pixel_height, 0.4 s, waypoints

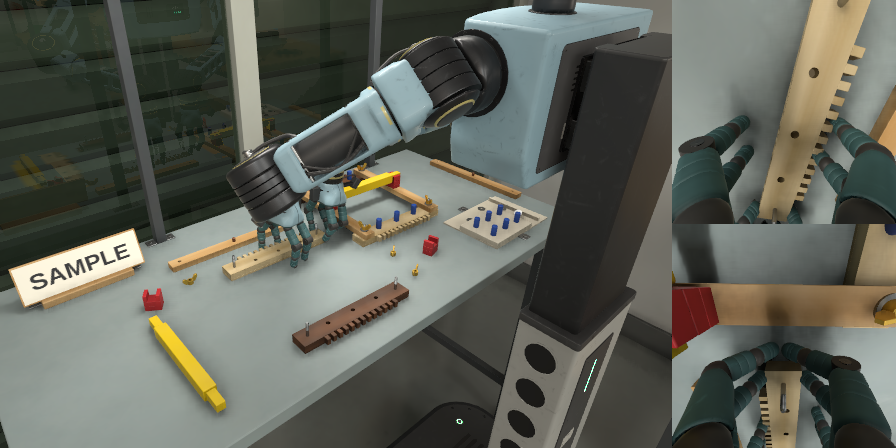R -22 622 1033, -9 99 -6, 63 1 -78, 1, tips 19 -12 126, 19 5 124, -19 24 130, -19 -26 130. L -113 625 946, -3 100 -2, -79 -1 62, 82, tips 18 55 131, 19 -43 132, -19 -42 132, -19 38 132. Base. Camera 641, 0 50 86, 100 -1 0

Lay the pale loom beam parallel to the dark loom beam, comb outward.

R324230018500500500551t500478505i500529507m500511501r500492501 L280251016501524497504t501498499i500495499m500495499r500507499 B500500500
